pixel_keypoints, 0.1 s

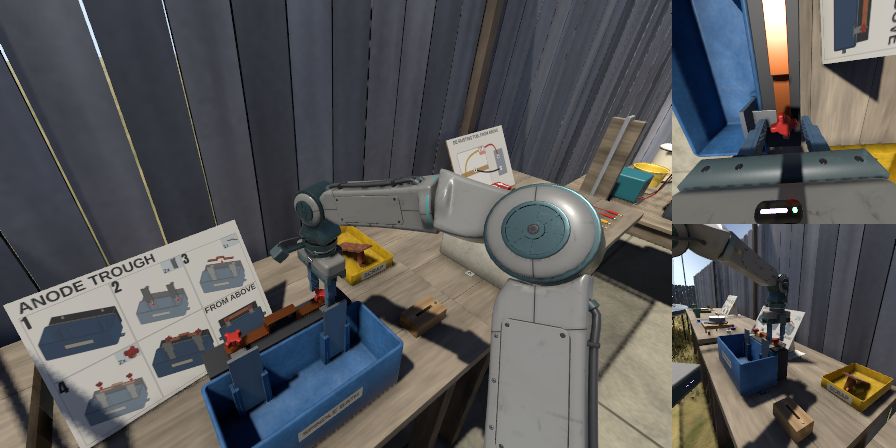R -31 152 693, 0 85 53, -60 -42 68, 50. Base. Camera 657, 0 -85 -53

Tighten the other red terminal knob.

R483537499496614503474590495 B500500500
